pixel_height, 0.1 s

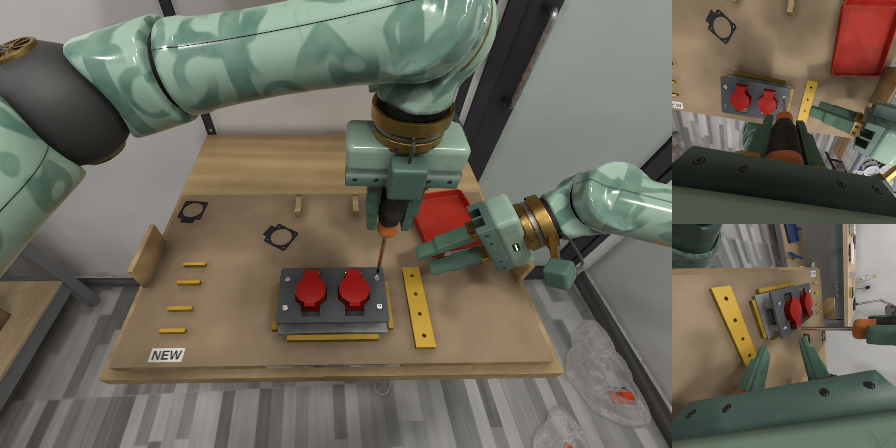R 141 378 251, -82 57 -1, -57 -82 -1, 42. L 65 284 248, -1 100 0, 100 1 -3, 31. Base. Head 0 50. Camera 499, 0 77 64, 100 0 0

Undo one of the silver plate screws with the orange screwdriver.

L389219214500553500469 B500500500
